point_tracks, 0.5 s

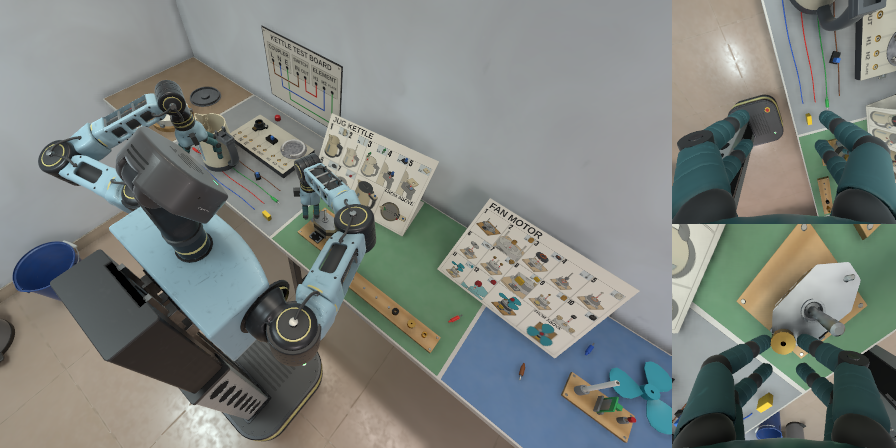R -87 -46 1147, -2 56 83, 7 83 -55, 25, tips 18 -20 131, 19 21 131, -19 22 131, -19 -21 131. L -416 -208 1030, 6 54 84, 83 -50 26, 72, tips 19 44 131, 19 -44 131, -19 -44 131, -19 44 131. Base. Camera 1020, 2 -56 -83
0: (308.8, 188.0, 1.047)
1: (310.0, 204.9, 1.159)
2: (310.4, 215.3, 1.134)
3: (0.018, -0.020, 0.131)
4: (0.019, 0.021, 0.131)
5: (-0.019, 0.022, 0.131)
6: (-0.019, -0.021, 0.131)
10: (186.6, 127.3, 0.929)
11: (217.0, 150.8, 1.042)
12: (189.9, 163.7, 1.018)
13: (0.019, 0.044, 0.131)
14: (0.019, -0.044, 0.131)
15: (-0.019, -0.044, 0.131)
16: (-0.019, 0.044, 0.131)
base: (0.000, 0.000, 0.000)

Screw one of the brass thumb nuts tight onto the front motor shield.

0: (308.9, 188.2, 1.047)
1: (310.2, 205.4, 1.158)
2: (310.5, 215.0, 1.135)
3: (0.018, -0.021, 0.131)
4: (0.019, 0.018, 0.131)
5: (-0.019, 0.011, 0.131)
6: (-0.019, -0.011, 0.132)
10: (186.8, 127.4, 0.929)
11: (217.1, 150.9, 1.041)
12: (189.9, 163.8, 1.018)
14: (0.019, -0.045, 0.131)
15: (-0.019, -0.045, 0.131)
16: (-0.019, 0.045, 0.131)
base: (0.000, 0.000, -0.001)
